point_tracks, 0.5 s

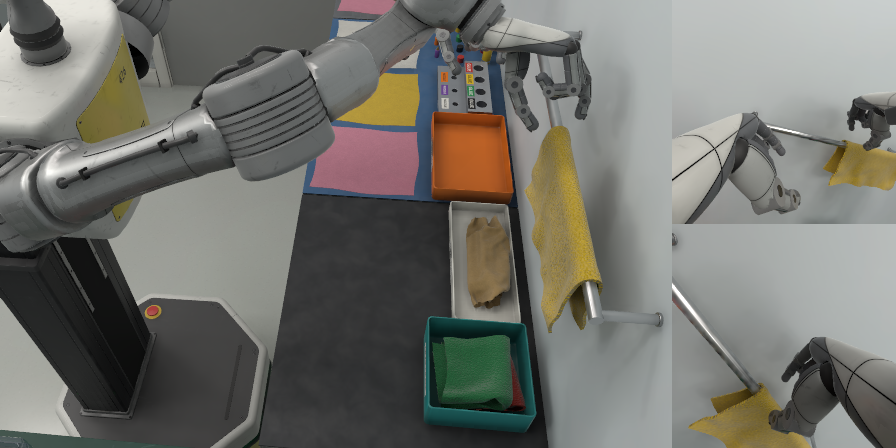R 294 -147 830, 30 90 31, 92 -18 -35, 28, tips 14 20 134, 17 82 135, 6 47 80, -11 44 71. L 231 -266 1011, 19 97 -14, -97 20 11, 35, tips 13 -15 134, 16 -86 135, 7 -47 80, -11 -43 71. Base. Camera 1036, 0 -64 -77
0: (537.1, 23.7, 0.793)
1: (536.1, 117.9, 0.838)
2: (573.4, 109.2, 0.822)
3: (0.014, 0.020, 0.134)
4: (0.017, 0.082, 0.135)
5: (0.006, 0.047, 0.080)
6: (-0.011, 0.044, 0.071)
10: (461.1, -7.8, 1.028)
11: (460.1, 63.7, 1.014)
12: (493.8, 56.0, 1.008)
13: (0.013, -0.015, 0.134)
14: (0.016, -0.086, 0.135)
15: (0.007, -0.047, 0.080)
16: (-0.011, -0.043, 0.071)
base: (0.000, 0.000, 0.000)

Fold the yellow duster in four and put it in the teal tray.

0: (523.0, 40.1, 0.813)
1: (534.5, 129.9, 0.854)
2: (570.6, 117.7, 0.833)
3: (0.013, 0.020, 0.134)
4: (0.017, 0.081, 0.135)
6: (-0.010, 0.043, 0.071)
10: (461.2, -7.7, 1.028)
11: (460.1, 63.8, 1.014)
12: (493.9, 56.0, 1.008)
13: (0.013, -0.016, 0.134)
14: (0.016, -0.086, 0.136)
